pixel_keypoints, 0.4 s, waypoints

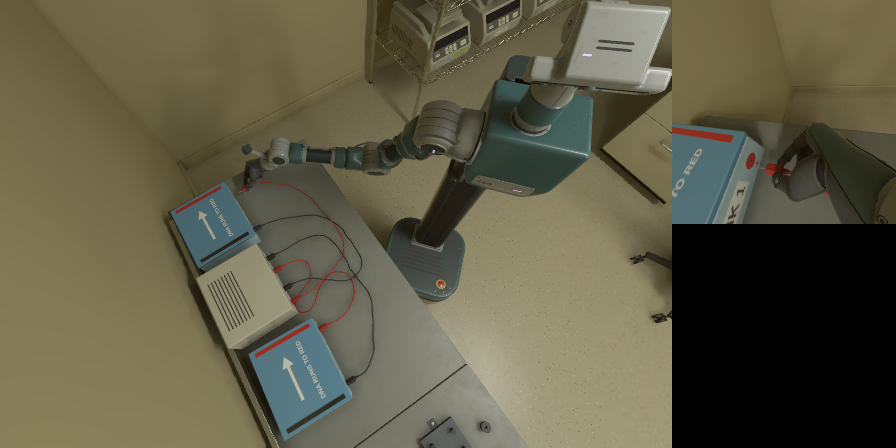R -331 -142 1188, -43 81 40, -49 -59 64, 3, tips 15 32 124, 16 56 126, 7 45 63, -10 43 56, -22 42 51. Base. Camera 1077, -5 -38 -92

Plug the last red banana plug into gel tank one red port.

R420399501410444504409441498t501515495i503485494m500499500r500499500l501499501 B500500500
